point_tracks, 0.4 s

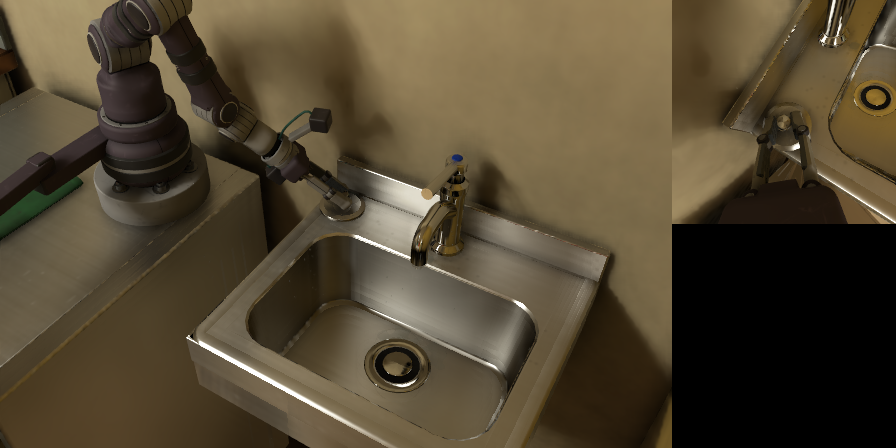R 4 -45 975, 70 46 55, 16 65 -74, 19. Camera 1513, -1 -75 -66
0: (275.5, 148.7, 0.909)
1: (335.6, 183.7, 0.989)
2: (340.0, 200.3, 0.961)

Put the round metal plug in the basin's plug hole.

0: (274.9, 136.7, 0.888)
1: (338.7, 180.4, 0.956)
2: (339.7, 189.3, 0.941)
